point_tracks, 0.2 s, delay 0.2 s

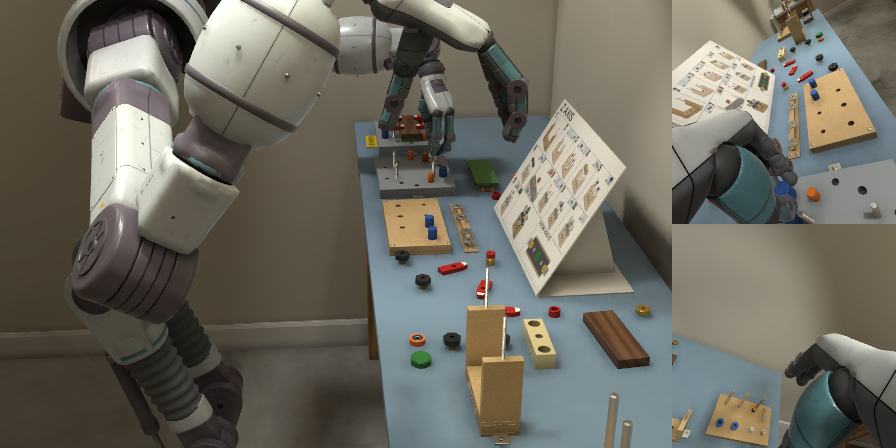R 131 -122 1063, 5 90 43, 97 6 -24, 119, tips 21 -14 152, 30 130 154, 6 130 155. L 244 -192 2243, 2 91 42, -36 -38 85, 10, tips 21 -41 153, 34 -72 155, 9 -72 154. Base. Camera 1696, -3 -91 -42
0: (449.0, 14.4, 1.012)
1: (389.3, 115.7, 1.080)
2: (509.0, 120.1, 1.047)
3: (0.021, -0.014, 0.152)
4: (0.030, 0.130, 0.154)
5: (0.006, 0.130, 0.155)
10: (435.8, 96.9, 2.192)
11: (432.0, 142.4, 2.255)
12: (437.6, 146.2, 2.230)
13: (0.021, -0.041, 0.153)
14: (0.034, -0.072, 0.155)
15: (0.009, -0.072, 0.154)
base: (0.000, 0.000, 0.000)

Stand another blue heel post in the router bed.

0: (449.1, 14.4, 1.012)
1: (389.4, 115.6, 1.080)
2: (509.1, 120.2, 1.047)
10: (439.1, 93.3, 2.264)
11: (436.5, 137.9, 2.324)
12: (439.6, 140.4, 2.306)
13: (0.022, -0.050, 0.151)
14: (0.033, -0.066, 0.153)
15: (0.009, -0.069, 0.153)
